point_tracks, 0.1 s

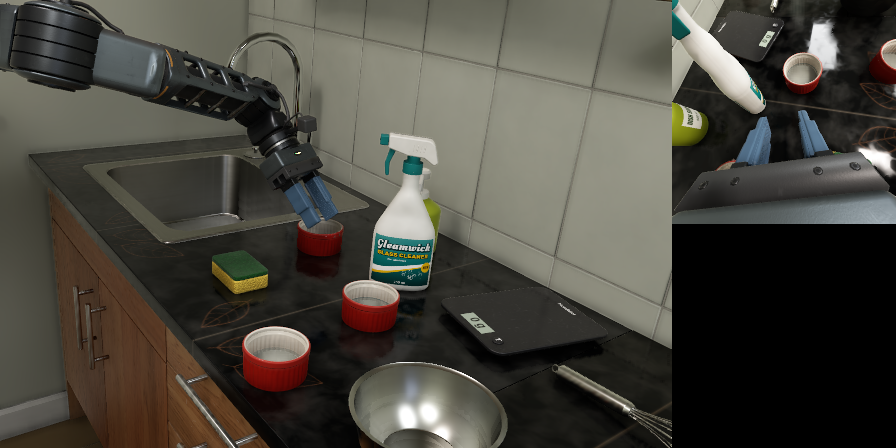R -27 -15 1104, 50 86 -7, -57 27 -78, 41. Camera 1370, 8 -93 -37
0: (283.9, 153.6, 1.113)
1: (329.6, 209.5, 1.128)
2: (308.6, 218.7, 1.081)

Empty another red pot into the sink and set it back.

0: (284.9, 164.7, 1.072)
1: (330.1, 224.9, 1.075)
2: (303.9, 233.7, 1.033)
